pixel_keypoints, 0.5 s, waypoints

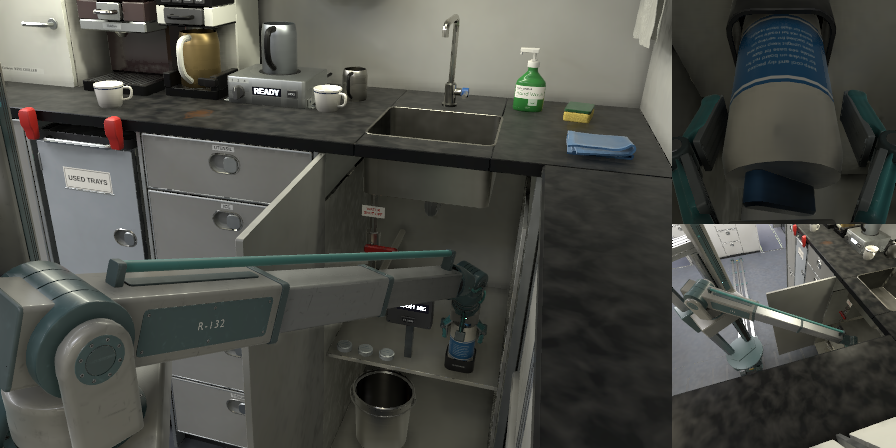R 336 296 1643, 8 72 69, -96 -12 24, 79. Base. Camera 1497, 1 -91 -41

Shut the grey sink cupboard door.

R628628486645675486604666487 B500500500
